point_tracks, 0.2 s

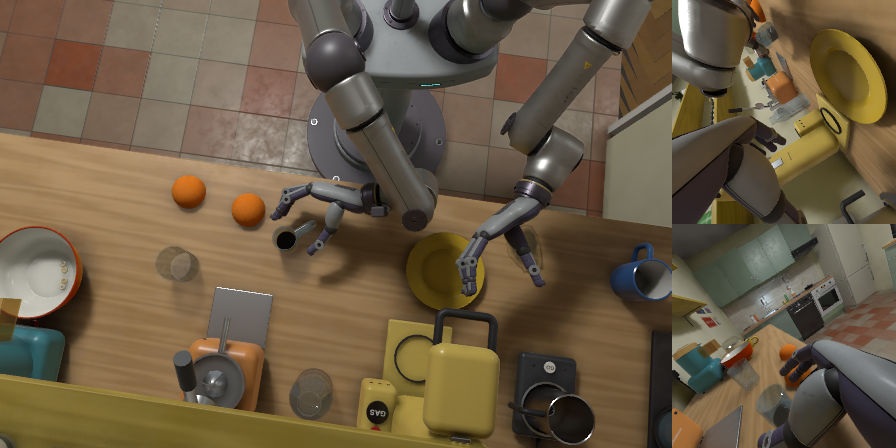R -79 13 1044, -66 70 27, -70 -70 12, 81, tips 17 3 137, 27 100 138, 5 101 138, -16 101 134. L 293 105 931, 11 99 -6, 99 -11 2, 106, tips 17 12 136, 28 -115 137, 6 -116 138, -18 -116 134. Camera 1099, 0 -17 -99
0: (334.7, 185.7, 1.011)
1: (312.6, 247.9, 1.038)
2: (277.1, 211.8, 1.050)
3: (0.017, 0.003, 0.137)
4: (0.027, 0.100, 0.138)
5: (0.005, 0.101, 0.138)
6: (-0.016, 0.101, 0.134)
10: (493.2, 214.9, 0.938)
11: (537.1, 278.7, 0.933)
12: (466.6, 286.6, 0.930)
13: (0.017, 0.012, 0.136)
14: (0.028, -0.115, 0.137)
15: (0.006, -0.116, 0.138)
16: (-0.018, -0.116, 0.134)

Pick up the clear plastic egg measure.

0: (328.9, 192.2, 1.021)
1: (306.0, 252.4, 1.048)
2: (273.3, 219.2, 1.059)
3: (0.017, 0.009, 0.137)
4: (0.027, 0.096, 0.138)
5: (0.005, 0.099, 0.138)
6: (-0.015, 0.095, 0.134)
10: (493.1, 215.0, 0.939)
11: (537.0, 278.8, 0.933)
12: (466.5, 286.7, 0.930)
